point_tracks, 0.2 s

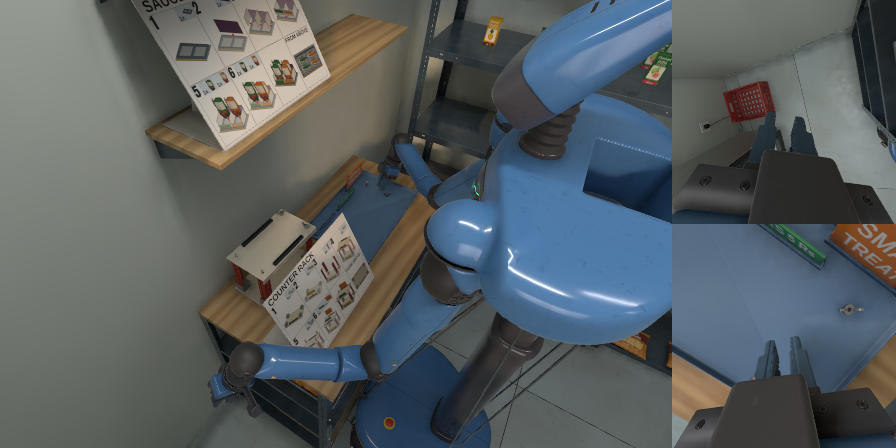R 197 -166 1647, -27 71 65, -22 -70 68, 17. L -296 449 976, -44 66 61, 77 -7 63, 21. Base. Camera 1984, 2 -69 -73
0: (390.4, 162.5, 1.569)
1: (381.5, 187.6, 1.634)
2: (378.9, 182.2, 1.659)
10: (233.3, 378.0, 0.903)
11: (228.0, 394.1, 0.989)
12: (212.5, 399.9, 0.963)
base: (0.000, 0.000, 0.000)

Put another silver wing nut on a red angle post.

0: (396.1, 163.1, 1.596)
1: (387.3, 187.6, 1.663)
2: (385.0, 182.3, 1.688)
